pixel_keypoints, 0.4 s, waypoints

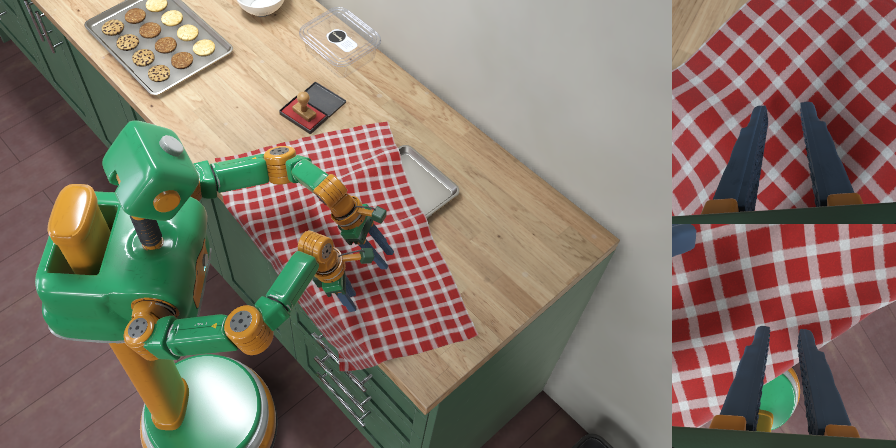R 32 162 1673, 31 52 80, 2 83 -55, 24. L 109 74 1726, 53 62 58, -36 78 -50, 28. Camera 2439, -2 -56 -83

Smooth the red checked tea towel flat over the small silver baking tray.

R495581516510606515510633516 L521520509544583508551557508
